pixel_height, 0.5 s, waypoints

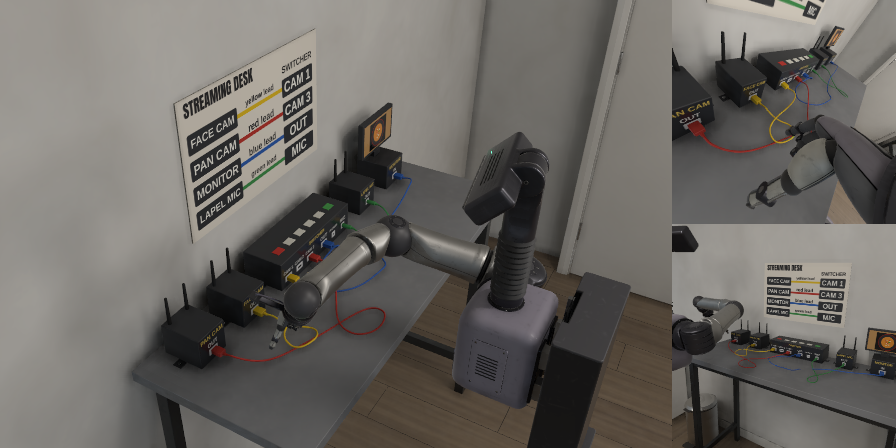R -112 1028 1113, -40 92 0, 31 13 94, 60, tips 13 -11 103, 13 88 104, 5 36 63, -8 33 56. Base. Camera 1164, 0 56 83, 100 0 0

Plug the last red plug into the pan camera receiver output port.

R288329152514496495500t500500500i500501500m500500500r500500500 B500500500
